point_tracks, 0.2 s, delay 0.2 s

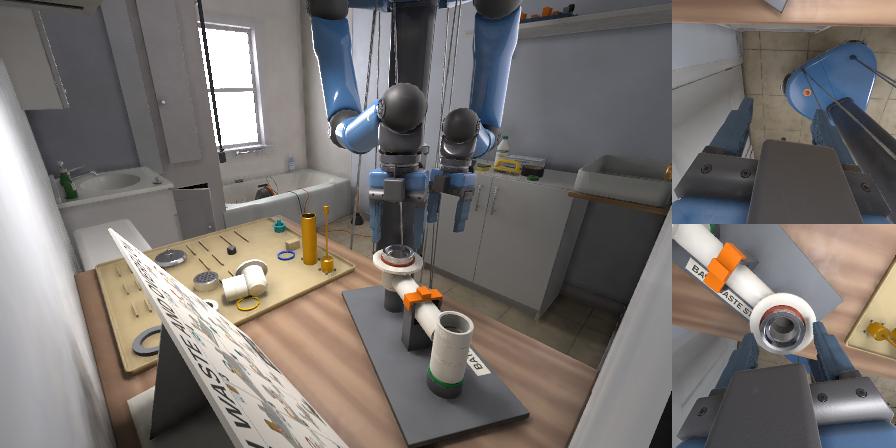R 112 24 583, 2 95 31, -92 -10 37, 66. L 264 -5 768, -5 95 30, -54 -28 80, 70. Base. Camera 1268, -1 -92 -39
0: (398.5, 170.9, 0.546)
1: (419.6, 239.2, 0.567)
2: (373.1, 233.6, 0.599)
10: (452.2, 171.4, 0.732)
11: (429.7, 216.2, 0.804)
12: (459.9, 226.4, 0.732)
base: (0.000, 0.000, 0.000)

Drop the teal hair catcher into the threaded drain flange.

0: (369.6, 136.2, 0.607)
1: (381.4, 199.3, 0.603)
2: (356.1, 199.0, 0.631)
10: (452.0, 171.1, 0.733)
11: (429.6, 215.9, 0.805)
12: (459.8, 226.0, 0.733)
